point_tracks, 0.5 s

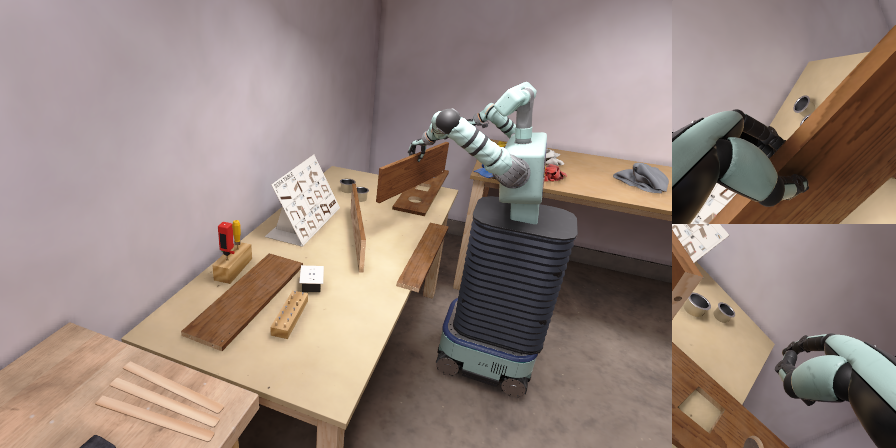R 635 -451 2442, -27 79 54, -88 -44 20, 0, tips 27 65 79, 24 92 102, 5 34 54. L 368 -302 2168, -9 85 51, 71 41 -57, 14, tips 14 -25 104, 19 -51 105, 3 -51 105. Base. Camera 1787, 4 -88 -47
0: (467.4, 114.7, 2.377)
1: (459.3, 136.7, 2.440)
2: (455.8, 135.2, 2.444)
3: (0.027, 0.065, 0.079)
4: (0.024, 0.092, 0.102)
5: (0.005, 0.034, 0.054)
10: (419.8, 132.6, 2.107)
11: (418.0, 158.7, 2.158)
12: (412.1, 156.2, 2.177)
13: (0.014, -0.025, 0.104)
14: (0.019, -0.051, 0.105)
15: (0.003, -0.051, 0.105)
base: (0.000, 0.000, 0.000)

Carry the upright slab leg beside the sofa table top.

0: (467.5, 114.6, 2.377)
1: (459.4, 136.7, 2.440)
2: (455.9, 135.1, 2.444)
4: (0.024, 0.093, 0.102)
10: (415.5, 131.0, 2.118)
11: (412.7, 156.5, 2.174)
12: (410.2, 154.9, 2.188)
13: (0.015, -0.045, 0.097)
14: (0.017, -0.038, 0.100)
15: (0.003, -0.044, 0.102)
